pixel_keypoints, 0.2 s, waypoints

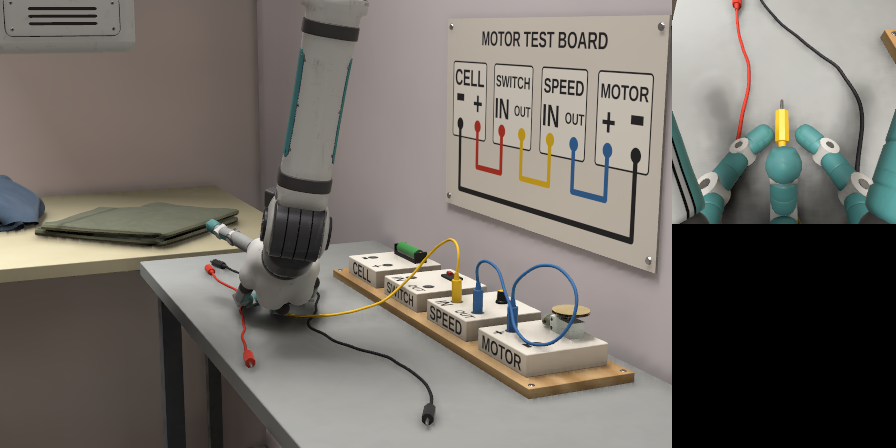R -91 100 1398, -18 37 91, 68 72 -16, 93, tips 0 -125 123, 111 -36 129, 12 12 147, 13 -17 92, -15 -8 146. Base. Camera 383, -1 -98 -20

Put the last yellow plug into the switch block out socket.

R445566501411572500456645502t500518515i500500500m487490491r500501501l514509491 B500500500
